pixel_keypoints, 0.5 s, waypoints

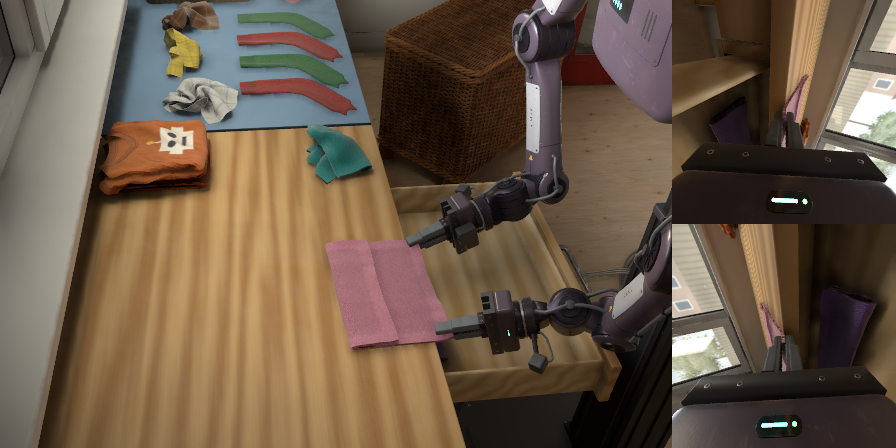R 149 37 1433, -92 40 -5, 27 71 65, 5. L 181 180 1263, -96 18 21, -27 -70 -66, 5. Base. Camera 1717, 3 -76 -65

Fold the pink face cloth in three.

R633490500575522501578533499 L677643500605653502606664499 B500500500
